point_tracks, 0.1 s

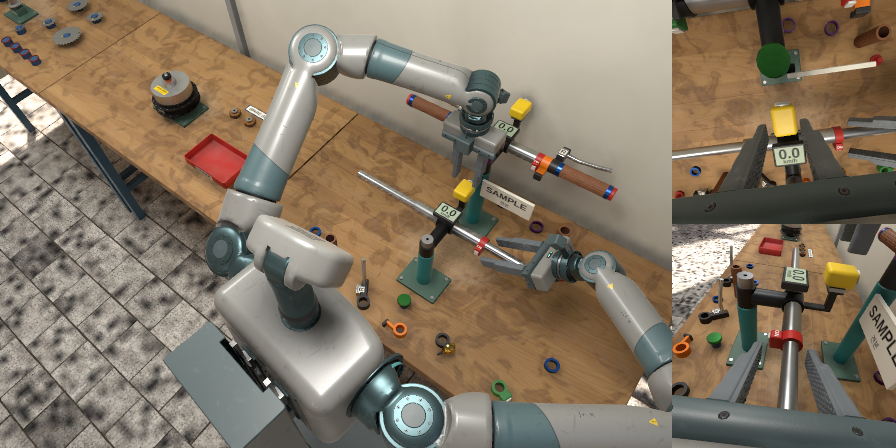R 378 67 1258, -60 -11 79, 64 -66 39, 59. L 311 -114 1255, 10 57 82, 77 48 -42, 44. Base. Camera 1279, -9 -57 -82
0: (538.8, 259.5, 1.162)
1: (484.6, 262.4, 1.242)
2: (502.0, 239.8, 1.273)
10: (471.4, 140.4, 1.157)
11: (477.5, 181.3, 1.242)
12: (454.0, 169.5, 1.269)
base: (0.000, 0.000, 0.000)

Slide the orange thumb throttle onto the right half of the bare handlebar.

0: (548.5, 262.2, 1.126)
1: (492.5, 266.8, 1.206)
2: (508.4, 243.4, 1.236)
10: (471.6, 140.7, 1.156)
11: (477.6, 181.5, 1.241)
12: (454.2, 169.7, 1.268)
